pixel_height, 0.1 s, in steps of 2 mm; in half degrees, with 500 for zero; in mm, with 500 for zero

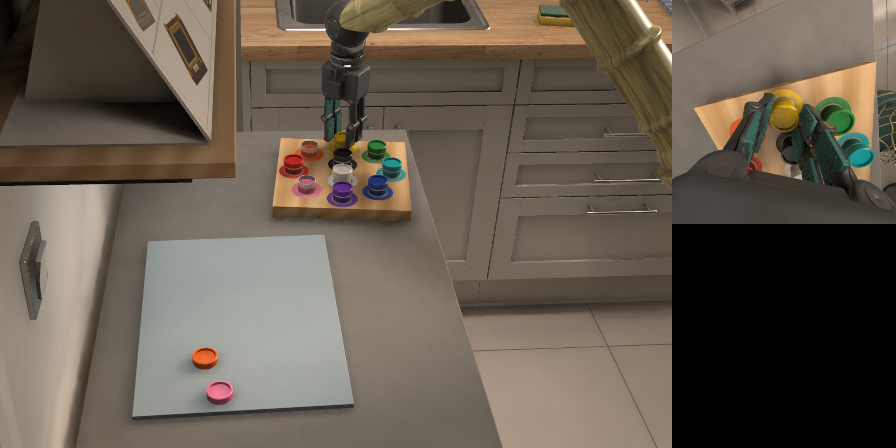R 45 908 1656, 0 100 1, 85 1 -52, 35. Camera 1833, 2 56 83, 100 -3 0

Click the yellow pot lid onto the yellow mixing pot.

R342137456499500500466
